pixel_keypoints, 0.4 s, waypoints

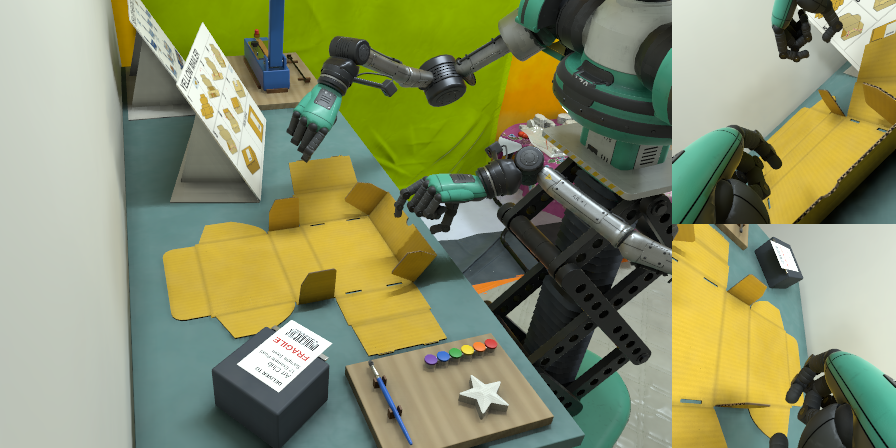R -57 -132 1164, -39 76 52, -20 48 -85, 17, tips 17 25 107, 17 70 108, 6 44 74, -10 40 67, -21 39 60. L 151 -4 1106, -50 75 42, 86 39 33, 42, tips 15 -9 118, 14 -88 121, 6 -44 74, -10 -40 66, -21 -39 60. Base. Camera 689, 4 -83 -56

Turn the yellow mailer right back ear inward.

R469376492445433502446455504t500499500i500500500m500500501r499500500l501499500 L598401476582500465543463491t501516507i500487504m500500500r500500499l500499500
